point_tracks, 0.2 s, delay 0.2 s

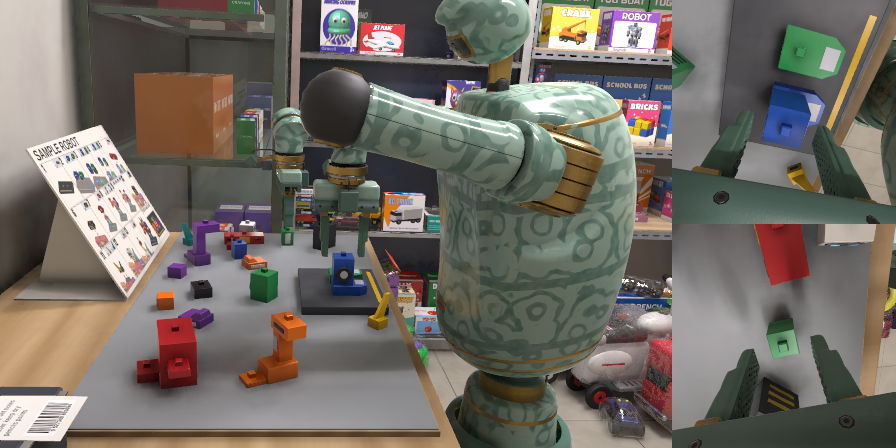R -114 -13 1395, -5 97 25, -19 -26 95, 47. L 12 45 1060, -5 97 25, 99 2 12, 54. Base. Camera 416, 5 -97 -25
0: (287.7, 166.5, 1.364)
1: (288.0, 221.1, 1.363)
2: (284.8, 213.9, 1.427)
10: (345.5, 181.6, 1.030)
11: (362.6, 248.4, 1.064)
12: (321.3, 247.9, 1.055)
base: (0.000, 0.000, 0.000)

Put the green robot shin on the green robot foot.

0: (287.8, 166.5, 1.364)
1: (288.0, 221.1, 1.363)
2: (284.8, 213.9, 1.427)
10: (314.1, 164.2, 1.019)
11: (330.5, 230.1, 1.068)
12: (291.9, 234.0, 1.031)
